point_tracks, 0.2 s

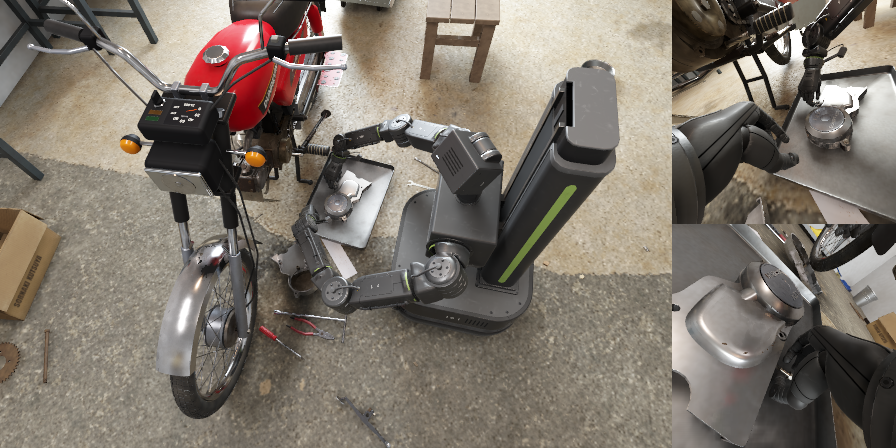R -3 -173 1850, 3 49 87, -52 75 -40, 8, tips 15 25 91, 15 54 91, 6 36 62, -8 33 56, -18 33 50. L -66 -24 1610, 36 28 89, 36 84 -40, 9, tips 13 -24 105, 13 -55 105, 6 -37 62, -8 -34 56, -18 -32 50. Base. Camera 1551, -7 -47 -88
0: (333.4, 166.9, 1.745)
1: (335.9, 181.1, 1.856)
2: (332.6, 185.7, 1.844)
3: (0.015, 0.025, 0.091)
4: (0.015, 0.054, 0.091)
5: (0.006, 0.036, 0.062)
6: (-0.008, 0.033, 0.056)
7: (-0.018, 0.033, 0.050)
10: (304.3, 207.0, 1.503)
11: (318.9, 220.0, 1.604)
12: (316.3, 213.6, 1.616)
13: (0.013, -0.024, 0.105)
14: (0.013, -0.055, 0.105)
15: (0.006, -0.037, 0.062)
16: (-0.008, -0.034, 0.056)
17: (-0.018, -0.032, 0.050)
base: (0.000, 0.000, 0.000)

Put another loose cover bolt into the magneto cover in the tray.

0: (333.3, 167.4, 1.748)
1: (335.8, 181.5, 1.858)
2: (332.5, 186.1, 1.847)
7: (-0.018, 0.033, 0.049)
10: (304.3, 207.0, 1.503)
11: (318.9, 220.0, 1.604)
12: (316.2, 213.6, 1.616)
14: (0.012, -0.054, 0.105)
15: (0.005, -0.037, 0.062)
17: (-0.017, -0.032, 0.049)
